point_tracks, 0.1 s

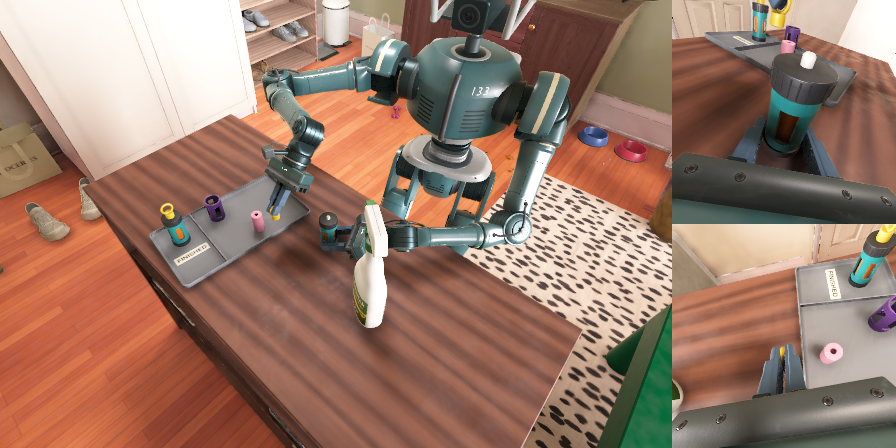R -155 -37 934, -43 87 24, -75 -49 44, 5. L -19 40 1017, -89 4 46, 31 -70 64, 46. Base. Camera 800, 0 -67 -75
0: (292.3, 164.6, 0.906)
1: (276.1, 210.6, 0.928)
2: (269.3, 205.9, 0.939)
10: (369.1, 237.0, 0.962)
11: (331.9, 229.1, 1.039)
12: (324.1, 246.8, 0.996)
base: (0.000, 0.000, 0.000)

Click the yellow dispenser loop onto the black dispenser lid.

0: (312.3, 156.6, 0.908)
1: (293.8, 201.6, 0.935)
2: (288.4, 197.5, 0.944)
10: (369.0, 238.4, 0.966)
11: (331.5, 231.9, 1.040)
12: (324.8, 247.3, 1.004)
